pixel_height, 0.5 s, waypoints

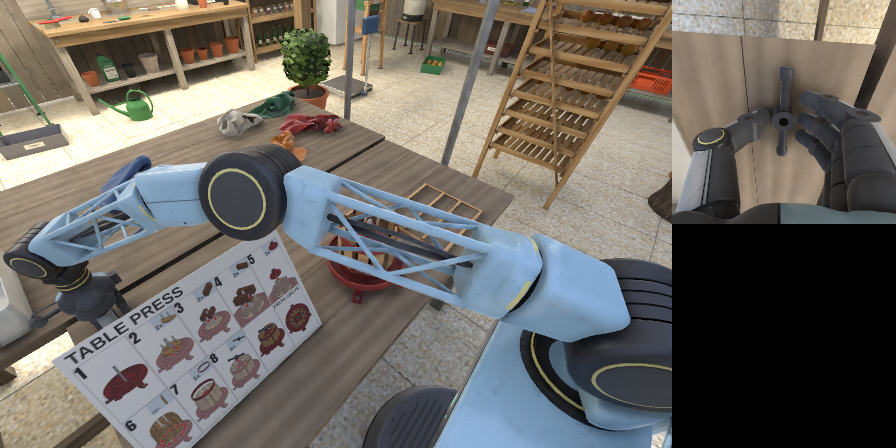R -532 718 379, 0 100 1, -73 -1 68, 37, tips 0 -31 176, 30 29 178, 0 29 178, -30 29 178. Camera 744, 1 70 72, 100 -2 0

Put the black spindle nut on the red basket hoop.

R116323026500500500475t500512497i500492499m500492499r500492499
